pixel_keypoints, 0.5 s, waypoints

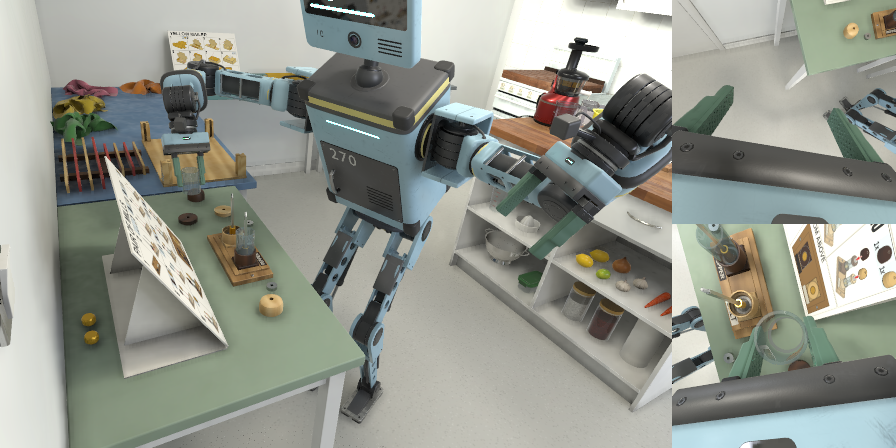R -373 -110 1148, 12 99 6, -89 13 -43, 45. L 269 4 646, -60 71 37, -6 -50 87, 110. Base. Camera 678, 11 -87 -49

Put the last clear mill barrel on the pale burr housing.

R381361464403427475383434469 L750408500 B500500500
